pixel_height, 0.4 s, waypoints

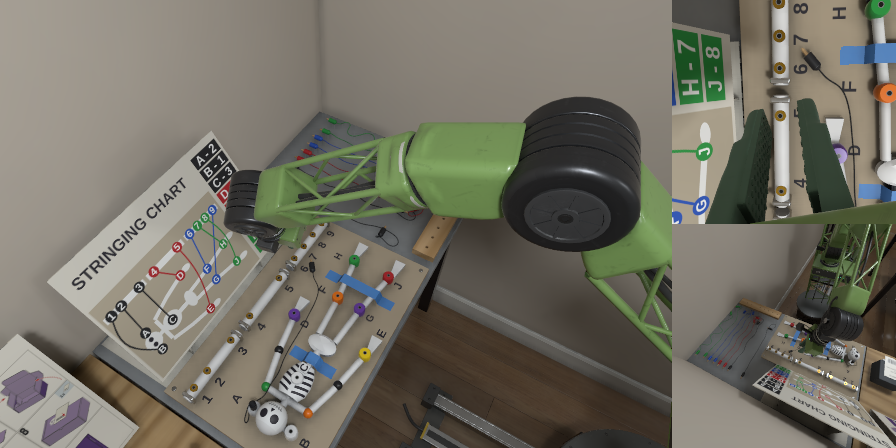R -108 815 572, 11 93 34, 95 0 -31, 21. Base. Camera 979, 0 80 60, 100 0 0

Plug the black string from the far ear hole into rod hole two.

R308255070523456497500 B500500500
